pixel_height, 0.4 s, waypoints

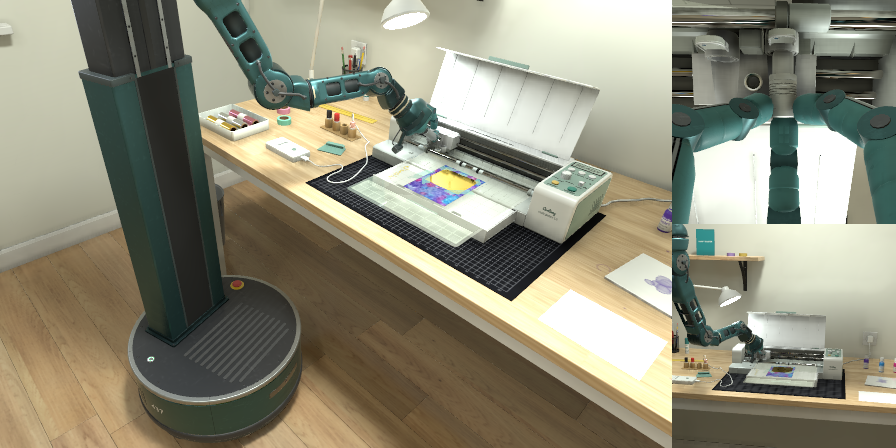R 281 513 1240, 62 52 59, -42 -42 80, 8, tips 0 -16 152, 13 8 152, -4 2 151. Base. Camera 626, 2 56 83, 100 -3 0

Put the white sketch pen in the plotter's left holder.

R432127112500500500492t500513494i485489490m506497497 B500500500
